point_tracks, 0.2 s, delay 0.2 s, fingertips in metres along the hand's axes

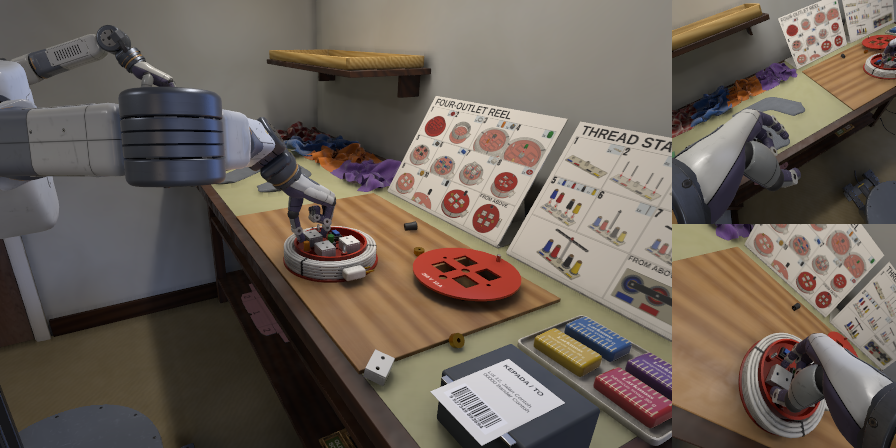R -47 19 894, -1 92 39, 89 -18 43, 20, tips 15 22 124, 15 70 125, 6 44 64, -10 42 57, -22 41 51. L -481 -317 1238, 10 99 3, -95 11 -30, 27, tips 15 -14 124, 21 -77 125, 6 -34 76, -9 -32 67, -20 -34 61. Base. Camera 1225, 0 -92 -39
0: (310.7, 174.9, 0.847)
1: (302.5, 234.4, 0.885)
2: (320.6, 230.7, 0.902)
3 thumb: (0.015, 0.022, 0.124)
4 index: (0.015, 0.070, 0.125)
5 middle: (0.006, 0.044, 0.064)
6 ring: (-0.010, 0.042, 0.057)
7 little: (-0.022, 0.041, 0.051)
10: (156.9, 65.7, 1.234)
11: (152.8, 109.4, 1.231)
12: (170.8, 108.8, 1.245)
13 thumb: (0.015, -0.014, 0.124)
14 index: (0.021, -0.077, 0.125)
15 middle: (0.006, -0.034, 0.076)
16 ring: (-0.009, -0.032, 0.067)
17 little: (-0.020, -0.034, 0.061)
base: (0.000, 0.000, 0.000)

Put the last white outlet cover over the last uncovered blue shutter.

0: (311.7, 164.7, 0.833)
1: (303.3, 225.5, 0.871)
2: (321.7, 222.1, 0.887)
3 thumb: (0.015, 0.023, 0.124)
4 index: (0.015, 0.071, 0.125)
5 middle: (0.006, 0.043, 0.071)
6 ring: (-0.010, 0.040, 0.064)
7 little: (-0.021, 0.040, 0.057)
10: (156.9, 65.7, 1.234)
11: (152.8, 109.4, 1.231)
12: (170.8, 108.9, 1.245)
15 middle: (0.006, -0.034, 0.077)
17 little: (-0.019, -0.034, 0.062)
